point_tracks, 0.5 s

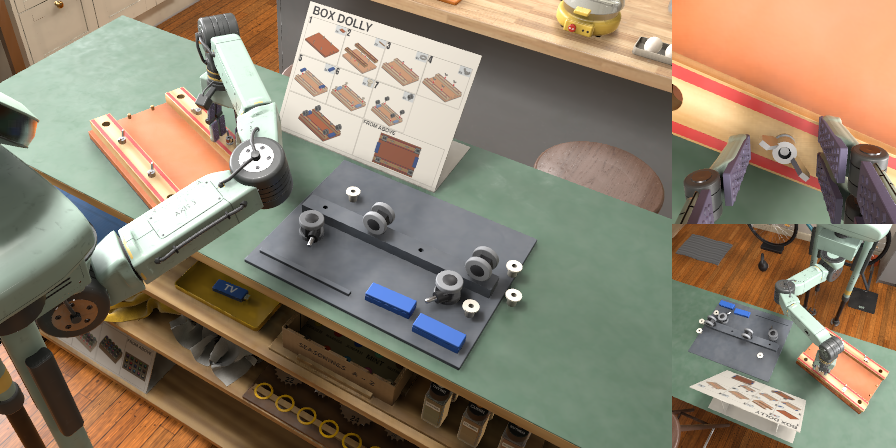R -235 -197 1552, -3 72 69, -88 -35 33, 45. Base. Camera 1894, 2 -72 -69
0: (223.3, 86.6, 1.468)
1: (240.2, 137.9, 1.541)
2: (215.6, 128.8, 1.562)
base: (0.000, 0.000, 0.000)

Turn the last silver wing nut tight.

0: (223.7, 86.7, 1.469)
1: (230.8, 135.5, 1.547)
2: (225.5, 131.1, 1.558)
